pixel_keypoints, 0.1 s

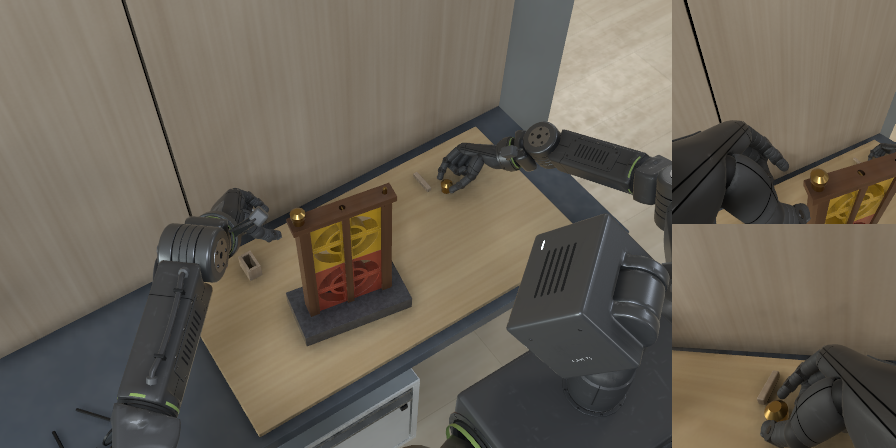R 217 -82 1626, -62 73 30, -53 -67 53, 14, tips 13 21 105, 13 59 105, 5 37 62, -8 34 56, -18 33 50. L -96 -4 1188, 60 23 76, 41 73 -54, 23, tips 12 -15 104, 13 -64 106, 5 -36 62, -8 -34 55, -18 -33 49. Base. Camera 1304, -5 -59 -80

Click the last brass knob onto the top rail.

R651367501614444502605430500t500505500i500495500m500500500r500500500l500500500 L371462500t500500500i500499500m500500500r500500500l500500500 B500500500
